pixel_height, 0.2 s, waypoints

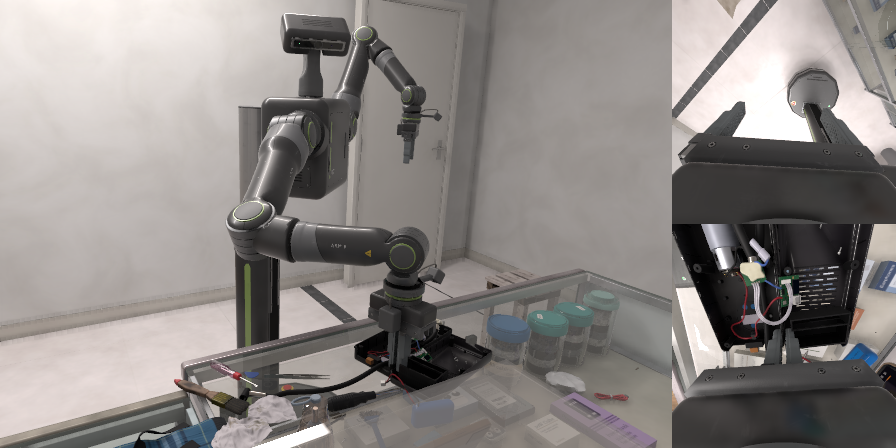R 126 449 739, 0 100 0, 72 0 -69, 5. L 260 199 1643, 0 100 0, -26 0 -97, 110. Camera 478, 1 26 96, 100 -4 0

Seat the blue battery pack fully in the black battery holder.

R397361029500500500498 L408157279500500500500
